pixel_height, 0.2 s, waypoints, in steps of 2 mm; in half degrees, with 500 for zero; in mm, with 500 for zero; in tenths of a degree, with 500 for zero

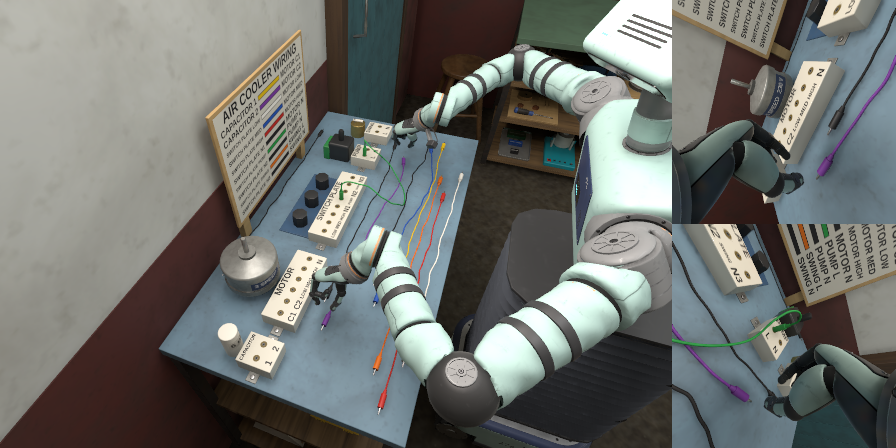R 194 744 1012, 14 93 33, -92 0 38, 12, tips 13 22 105, 13 57 105, 5 36 62. L -37 749 457, -14 93 -34, 92 0 -40, 12, tips 13 -22 104, 13 -57 105, 5 -37 63. Base. Camera 1581, -1 74 68, 100 2 0

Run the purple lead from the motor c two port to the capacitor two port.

R404144416501500499499t500500500i500500500m500500500 L324302416500500500499t500501500i500500500m500500500 B500500500
